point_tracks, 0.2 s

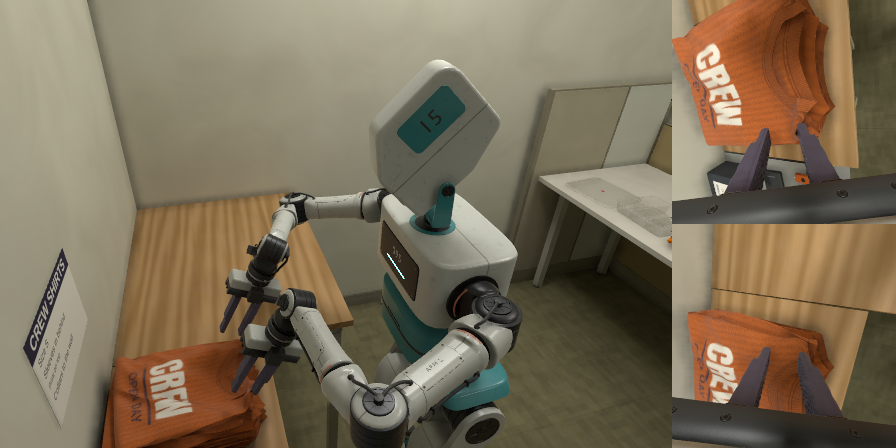R -270 272 1182, -45 82 35, 84 27 46, 39. L -204 367 1022, -49 78 38, 83 29 47, 39. Base. Camera 1771, 2 -85 -52
0: (249.4, 291.8, 1.140)
1: (220.8, 325.2, 1.169)
2: (242.2, 328.9, 1.196)
10: (267.8, 349.4, 0.976)
11: (256.9, 387.0, 1.036)
12: (232.7, 383.8, 1.008)
base: (0.000, 0.000, 0.000)

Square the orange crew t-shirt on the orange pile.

0: (240.3, 289.4, 1.125)
1: (214.2, 324.4, 1.157)
2: (237.1, 327.1, 1.183)
10: (257.5, 346.8, 0.964)
11: (251.5, 384.4, 1.028)
12: (225.6, 382.6, 1.001)
